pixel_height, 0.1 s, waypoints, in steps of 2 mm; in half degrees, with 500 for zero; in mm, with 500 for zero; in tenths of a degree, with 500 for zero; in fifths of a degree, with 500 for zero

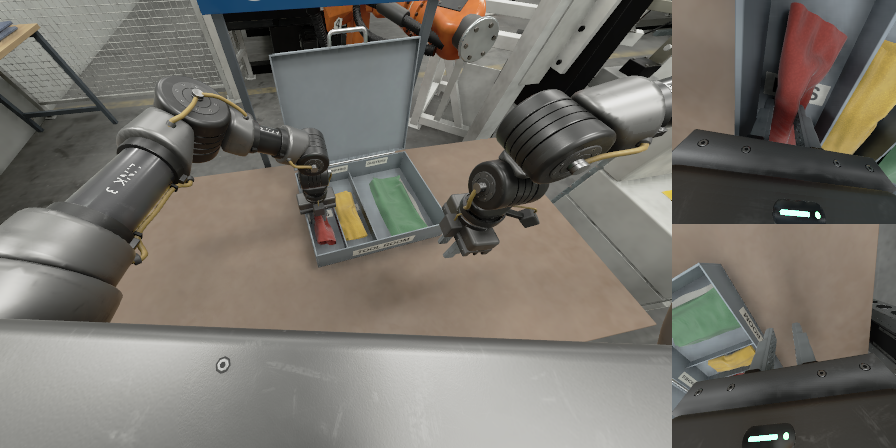R 248 461 229, 0 100 0, 10 0 -99, 24. L -59 645 426, 0 100 0, 96 0 27, 28. Base. Head 2 58. Camera 1492, 0 85 53, 100 0 0

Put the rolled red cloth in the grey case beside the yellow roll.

R446245515500502501500 L318218422501499500492 E501500
